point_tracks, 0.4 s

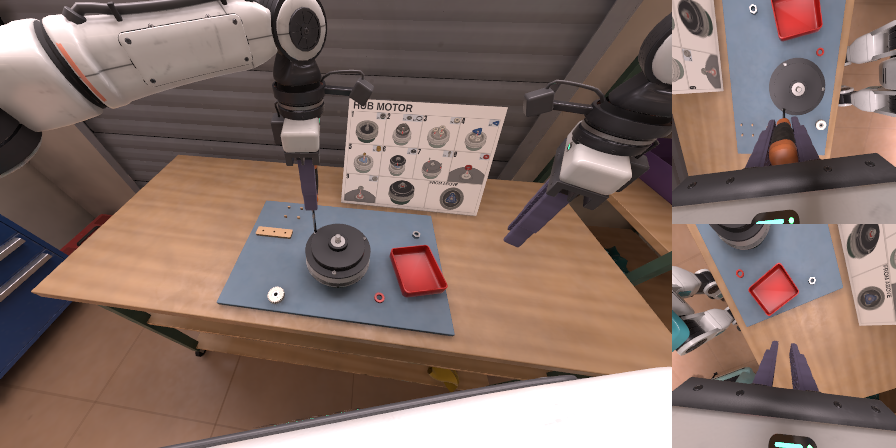R 311 15 384, 0 66 75, 61 -59 52, 22. L -49 -53 445, 0 65 76, 4 76 -65, 29. Base. Head -8 49. Camera 509, 0 -66 -75
0: (572.0, 173.8, 0.294)
1: (513.7, 239.2, 0.373)
2: (518.4, 224.2, 0.395)
10: (304.2, 140.0, 0.355)
11: (309.9, 204.9, 0.430)
12: (310.7, 188.3, 0.461)
base: (0.000, 0.000, 0.000)
head: (-0.143, 0.855)

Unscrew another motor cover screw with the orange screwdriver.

0: (571.8, 173.7, 0.294)
1: (513.6, 239.1, 0.373)
2: (518.3, 224.1, 0.395)
10: (304.9, 140.2, 0.354)
11: (314.9, 198.5, 0.441)
12: (306.9, 194.7, 0.449)
